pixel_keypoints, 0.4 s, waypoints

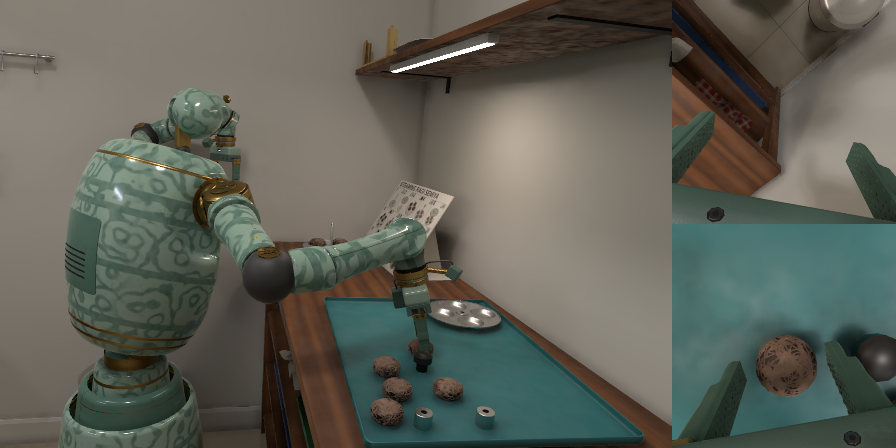R 177 233 1005, 19 97 17, -6 19 -98, 66. L -375 -141 1665, -6 98 19, -72 -18 67, 110. Base. Camera 450, 6 -98 -19

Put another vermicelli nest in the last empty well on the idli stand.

R574591502582661501587687501 L389383500 B500500500
